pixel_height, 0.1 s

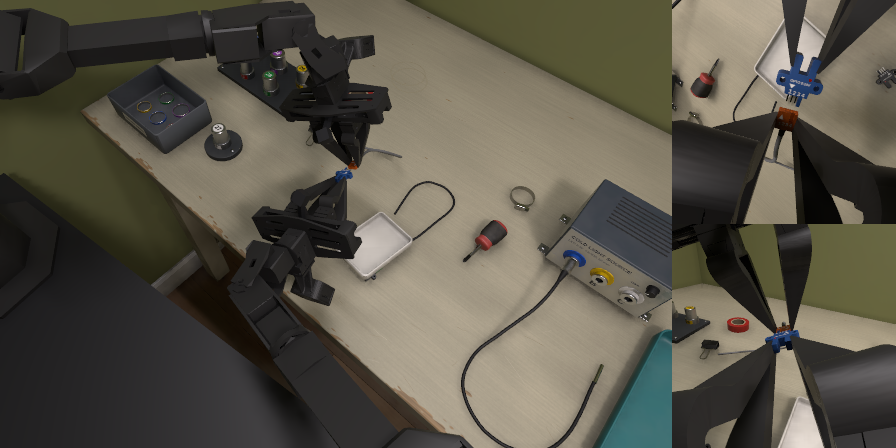R 5 507 366, 48 14 86, 83 -38 -40, 12. L 28 505 415, 34 92 -18, -84 38 39, 12. Camera 664, 0 86 51, 100 0 0

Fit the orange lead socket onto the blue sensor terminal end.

R337185158501500501490 L353158160500500500489
